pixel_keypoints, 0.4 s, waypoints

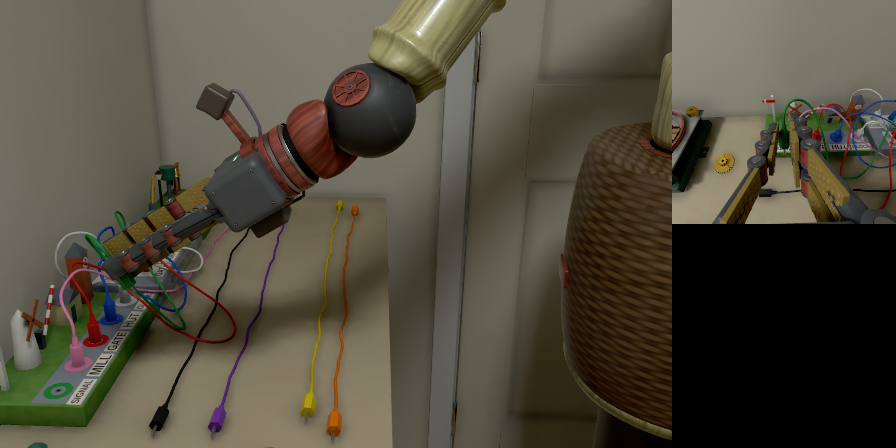R -205 32 656, -85 48 24, 5 -38 92, 13. Base. Camera 433, -1 -93 -36

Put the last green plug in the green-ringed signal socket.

R361555513238600492247584475 B500500500
